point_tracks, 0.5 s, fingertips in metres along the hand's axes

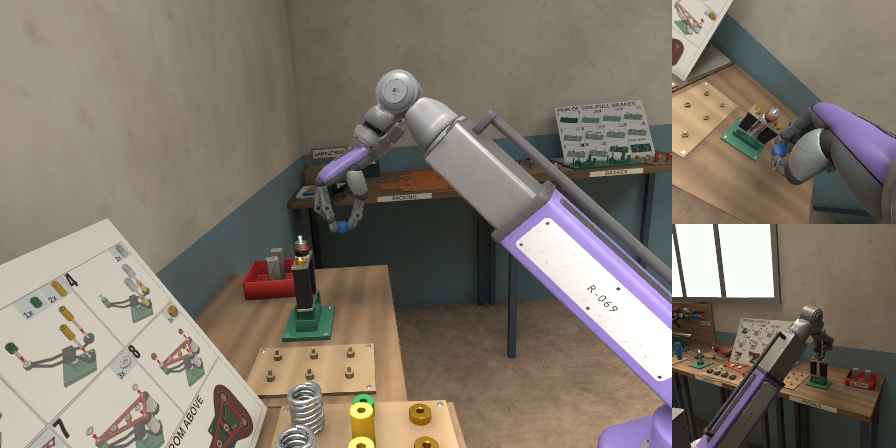R 11 -2 732, 10 96 26, -99 8 8, 14, tips 15 33 122, 24 62 123, 6 61 123, -8 29 66, -17 31 58. Base. Camera 1181, -9 -96 -26
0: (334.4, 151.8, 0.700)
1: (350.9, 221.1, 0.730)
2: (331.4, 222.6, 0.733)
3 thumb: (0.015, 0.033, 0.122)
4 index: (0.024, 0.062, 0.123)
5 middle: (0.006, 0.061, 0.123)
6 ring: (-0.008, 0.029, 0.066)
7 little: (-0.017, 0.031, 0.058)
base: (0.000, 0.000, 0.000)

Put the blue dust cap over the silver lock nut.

0: (290.1, 147.0, 0.669)
1: (305.1, 220.0, 0.699)
2: (293.0, 220.9, 0.701)
3 thumb: (0.016, 0.046, 0.117)
4 index: (0.023, 0.055, 0.121)
5 middle: (0.005, 0.054, 0.120)
6 ring: (-0.009, 0.028, 0.063)
7 little: (-0.017, 0.031, 0.057)
